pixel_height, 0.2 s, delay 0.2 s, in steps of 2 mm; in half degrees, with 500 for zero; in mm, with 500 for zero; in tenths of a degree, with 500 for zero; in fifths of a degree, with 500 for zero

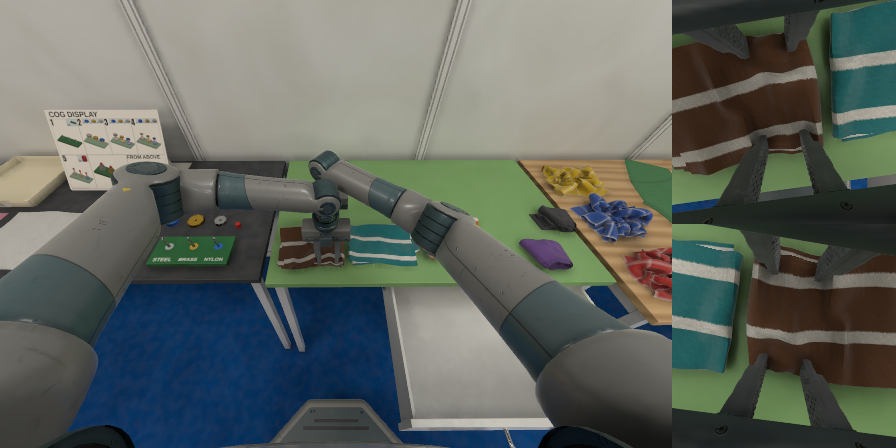R -28 656 562, 1 100 0, -100 1 -1, 44. L -25 655 439, 1 100 1, 100 -1 0, 43. Base. Head 0 48. Camera 1472, 0 75 67, 100 0 0

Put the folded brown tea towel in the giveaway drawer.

R327229407500500501506 L327258407500500500507 B500500500
